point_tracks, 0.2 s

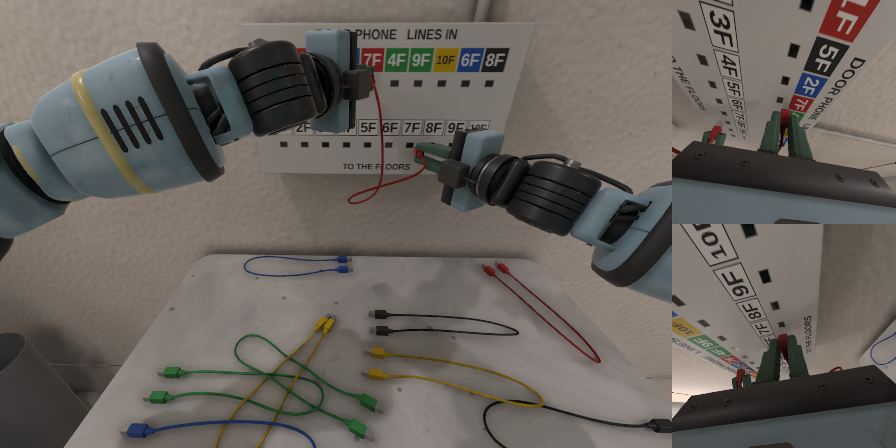R 153 -123 488, -48 -44 76, 0 86 51, 12. L 44 -223 432, 51 -45 74, -1 -86 -51, 12. Base. Head 2 31. Camera 1205, 0 -86 -51
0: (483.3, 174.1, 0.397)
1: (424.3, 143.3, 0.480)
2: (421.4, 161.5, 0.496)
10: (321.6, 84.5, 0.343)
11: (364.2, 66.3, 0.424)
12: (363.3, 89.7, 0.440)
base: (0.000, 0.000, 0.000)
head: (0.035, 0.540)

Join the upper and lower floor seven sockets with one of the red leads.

0: (483.5, 174.1, 0.397)
1: (423.9, 146.9, 0.483)
2: (422.1, 158.2, 0.493)
10: (321.9, 84.5, 0.343)
11: (364.1, 70.8, 0.427)
12: (363.6, 85.4, 0.437)
